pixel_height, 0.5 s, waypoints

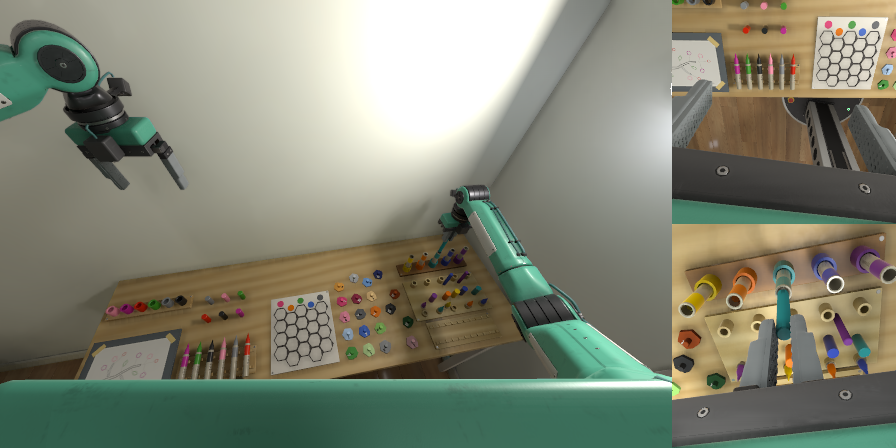R 417 704 532, 0 100 0, 98 0 17, 11. L -366 303 367, 0 100 0, 100 0 0, 110. Base. Head 0 49. Camera 902, 0 76 65, 100 0 0

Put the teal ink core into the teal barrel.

R442244155500500499497 L150181599500500500500 B500500500
